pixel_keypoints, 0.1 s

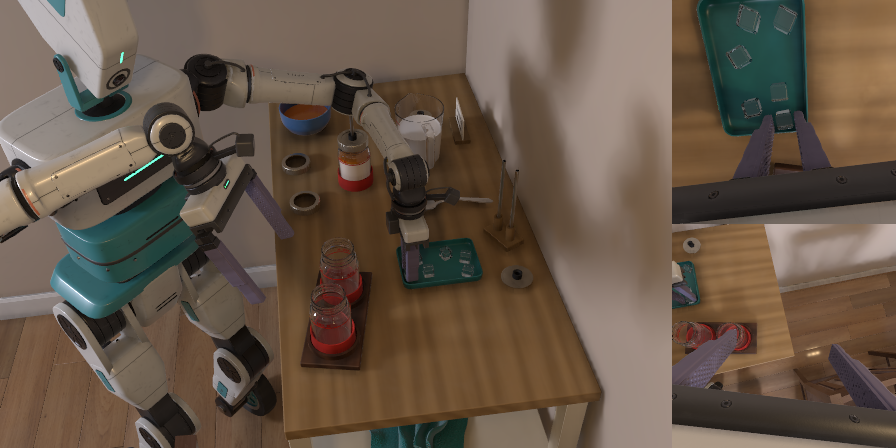R -100 57 1122, 48 72 51, -26 67 -70, 128. L 156 95 1559, 8 74 67, 16 66 -74, 29. Base. Camera 1163, -8 -73 -67

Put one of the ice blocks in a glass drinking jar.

R390469500 L572503500573571507572560493 B500500500
